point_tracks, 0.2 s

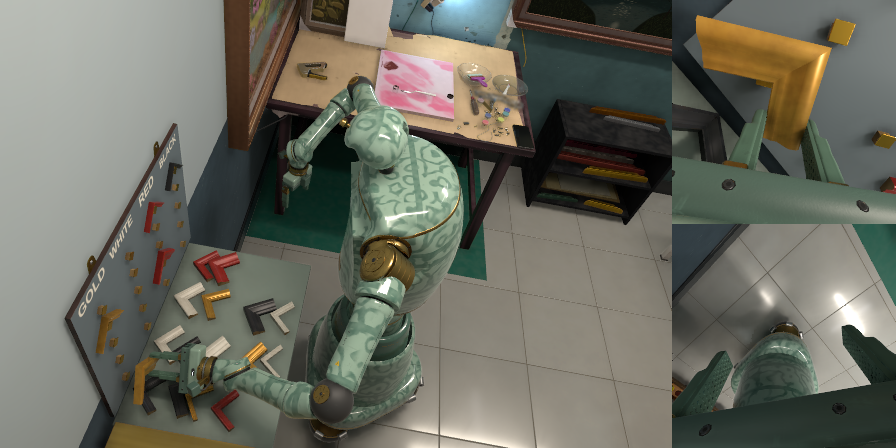R -145 -104 1953, -12 66 74, 56 -57 61, 110. L -448 346 1344, -99 -9 10, 8 -100 -5, 35. Base. Camera 1389, 12 -66 -74
0: (297.0, 169.5, 1.865)
1: (283.5, 204.0, 1.914)
2: (305.3, 184.6, 1.993)
10: (200.9, 368.7, 1.332)
11: (154.8, 352.2, 1.343)
12: (153.3, 374.0, 1.346)
base: (0.000, 0.000, 0.000)

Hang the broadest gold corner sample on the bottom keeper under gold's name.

10: (195.0, 370.4, 1.340)
11: (147.9, 358.0, 1.341)
12: (146.7, 365.9, 1.342)
base: (0.000, 0.000, -0.001)
